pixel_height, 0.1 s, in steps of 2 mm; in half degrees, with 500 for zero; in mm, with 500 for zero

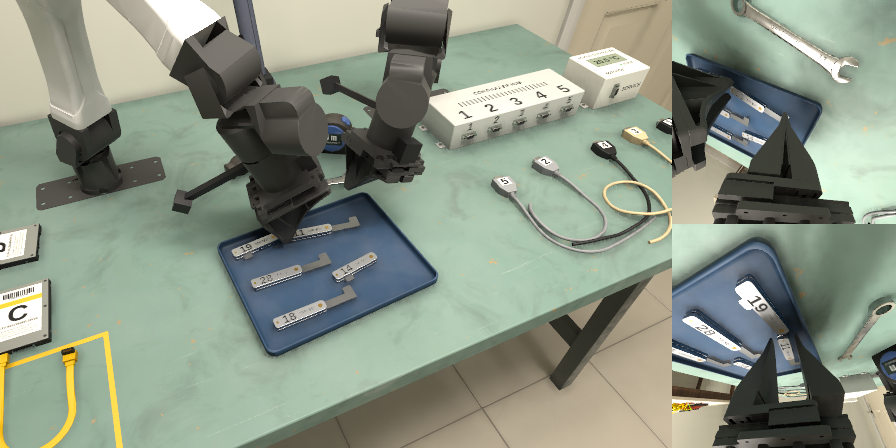R -73 488 475, 39 92 11, -28 0 96, 28. L 22 456 545, -28 94 -21, 81 34 48, 0. Camera 1363, 1 71 71, 100 -1 0

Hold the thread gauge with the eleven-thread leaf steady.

R281232434500500500500 L346183453499500500500
